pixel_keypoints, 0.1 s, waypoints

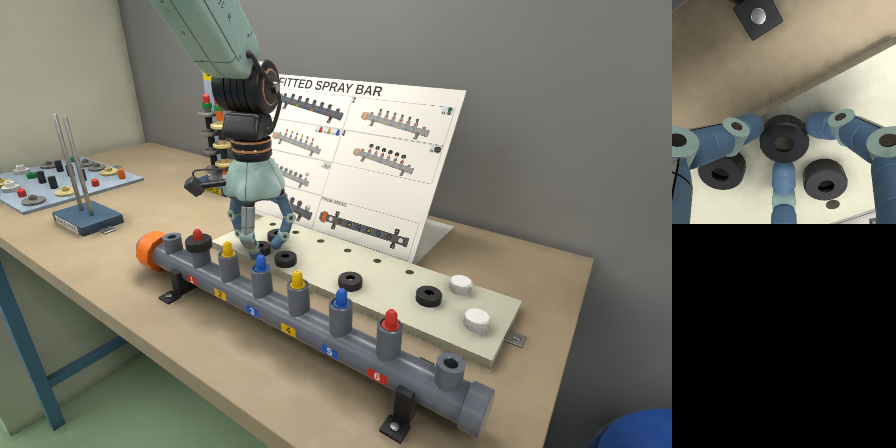R -128 34 677, -1 91 43, 10 -42 90, 36, tips 0 -25 146, 23 13 146, -23 13 147. Base. Camera 353, 1 -90 -43

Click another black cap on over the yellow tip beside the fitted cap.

R418425499418539504426517496t500504500i497498500m503498500 B500500500
